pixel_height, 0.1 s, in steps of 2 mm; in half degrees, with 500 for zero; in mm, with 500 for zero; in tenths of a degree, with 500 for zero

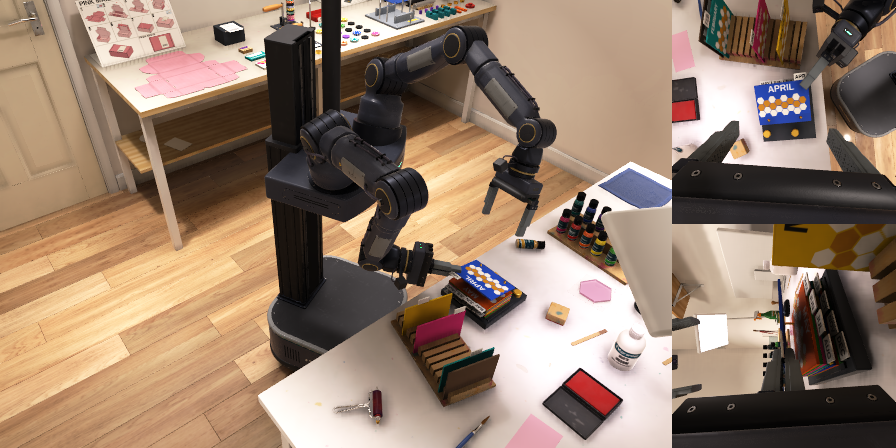R 316 984 990, 98 13 -14, -14 98 -11, 3. L 413 829 1011, -22 94 -26, -45 14 88, 110. Base. Camera 1826, 0 64 77, 100 0 0

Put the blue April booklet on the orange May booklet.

R455272418500500500497 L502219499500500500500 B500500500
